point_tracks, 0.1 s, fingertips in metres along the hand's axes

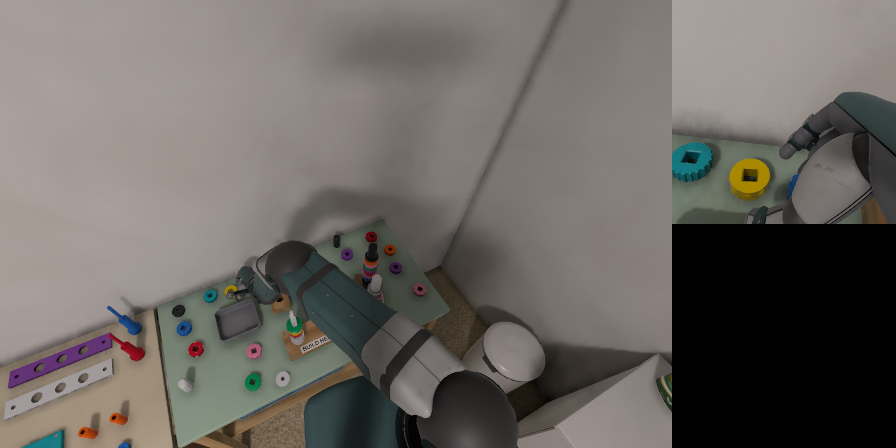R -328 216 1101, -53 59 61, -14 -77 62, 35, tips 15 12 124, 15 81 125, 7 43 74. Base. Camera 1055, 0 -63 -78
0: (250.1, 269.6, 1.028)
1: (236.4, 295.1, 1.084)
2: (237.1, 280.5, 1.118)
3 thumb: (0.015, 0.012, 0.124)
4 index: (0.015, 0.081, 0.125)
5 middle: (0.007, 0.043, 0.074)
base: (0.000, 0.000, 0.000)

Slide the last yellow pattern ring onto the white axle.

0: (242.6, 267.8, 1.046)
1: (230.0, 293.4, 1.102)
2: (230.4, 279.1, 1.136)
4 index: (0.015, 0.080, 0.125)
5 middle: (0.007, 0.043, 0.073)
